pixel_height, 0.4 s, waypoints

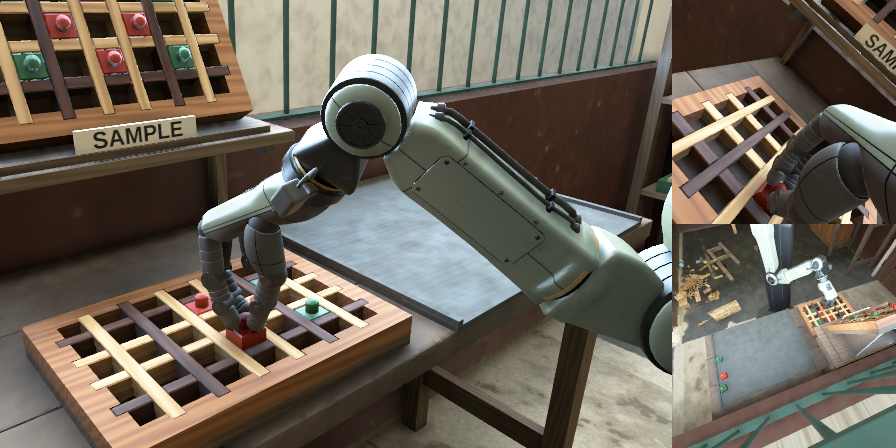R -86 321 545, -1 100 0, -85 -1 53, 5, tips 19 43 149, 31 65 150, 8 68 150, -14 51 67. Base. Camera 393, 1 37 93, 100 -3 0

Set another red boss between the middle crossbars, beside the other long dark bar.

R245322058500500500495t501509497i499496499m500496498r500500500 B500500500
